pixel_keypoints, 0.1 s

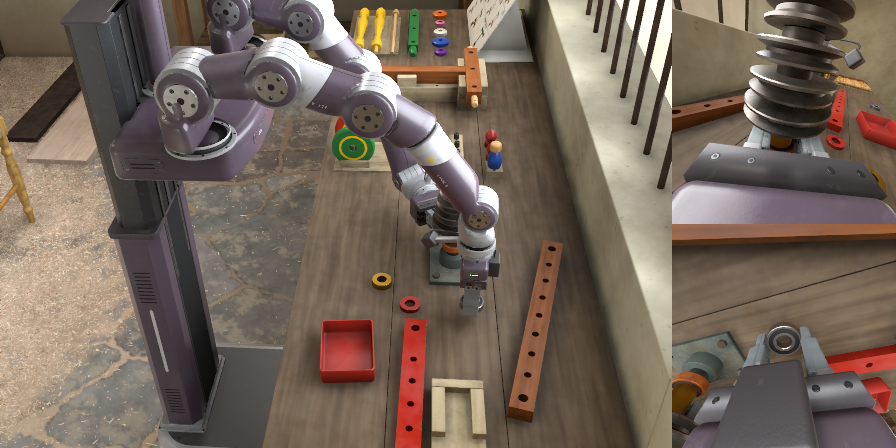R 264 149 1466, 4 79 61, -18 60 -78, 45. L 248 16 1562, 36 56 -75, -93 26 -26, 30. Base. Camera 1869, -5 -79 -61

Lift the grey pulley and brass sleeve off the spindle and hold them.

R635557512632612508631640514 L591464499613512501621507496 B500500500
